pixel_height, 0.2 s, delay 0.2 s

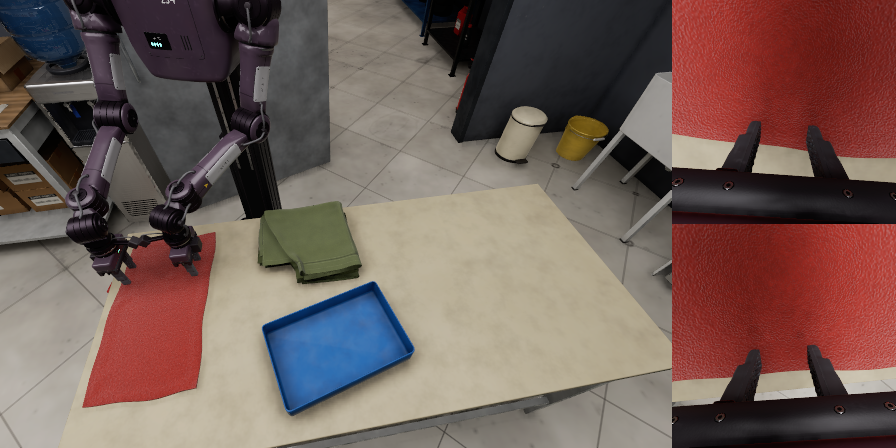R -628 825 498, 0 100 -3, 14 -3 -99, 47. L -435 825 527, 0 100 -3, -15 3 99, 47. Base. Camera 867, 0 77 64, 100 0 0

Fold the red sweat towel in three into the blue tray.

R130276023502500500500 L196268022502500500500 B500500500
